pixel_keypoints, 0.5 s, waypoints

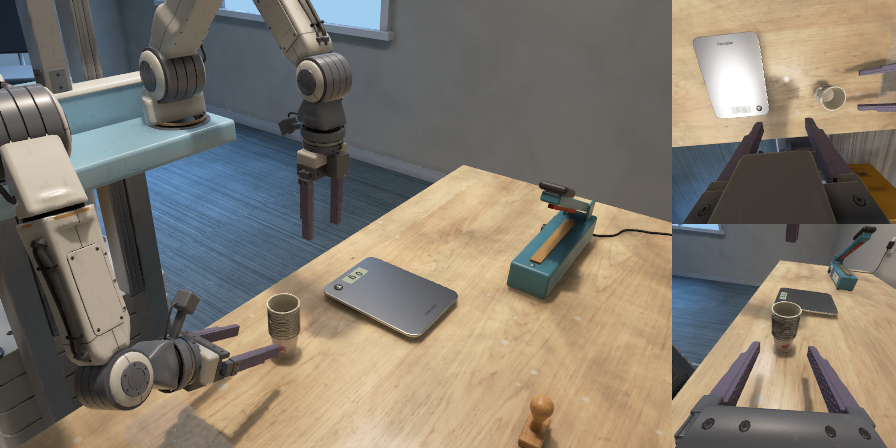R -130 179 811, 49 1 87, 83 28 -48, 70. L -23 0 892, -2 87 48, -63 37 -69, 61. Camera 632, 2 -88 -48

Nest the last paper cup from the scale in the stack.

done
